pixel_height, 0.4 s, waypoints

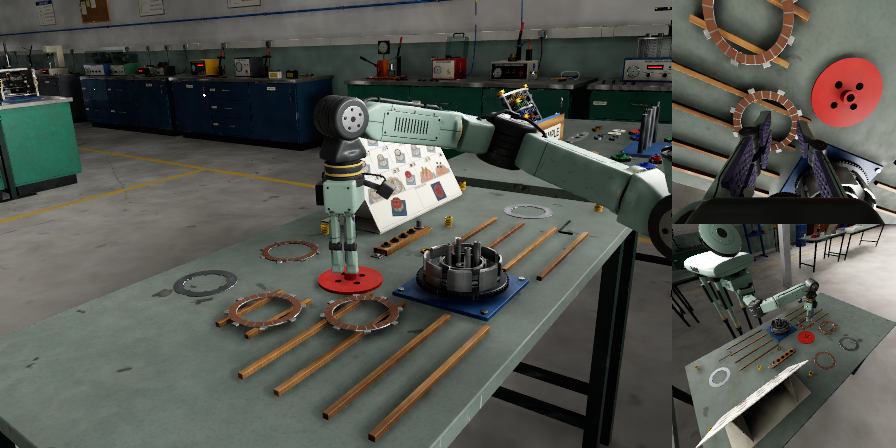R 5 372 932, 1 100 0, 25 0 97, 32. Base. Camera 468, -1 31 95, 100 4 0

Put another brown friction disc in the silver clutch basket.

R310271087500422501501 B499500500
